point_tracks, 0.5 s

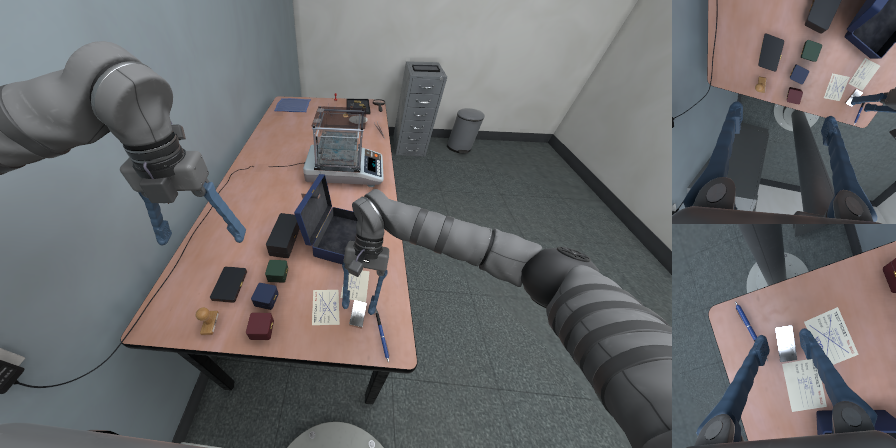R 59 203 663, -9 92 38, -97 -17 17, 49. L -249 19 485, 0 70 72, 100 -3 3, 124. Camera 688, 0 -70 -72
0: (364.5, 262.0, 0.617)
1: (371.8, 305.6, 0.657)
2: (344.8, 299.7, 0.669)
10: (172.3, 181.1, 0.399)
11: (240.2, 232.1, 0.487)
12: (161.7, 234.7, 0.483)

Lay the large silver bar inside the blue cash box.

0: (363.1, 272.5, 0.650)
1: (370.0, 313.5, 0.690)
2: (344.3, 307.7, 0.701)
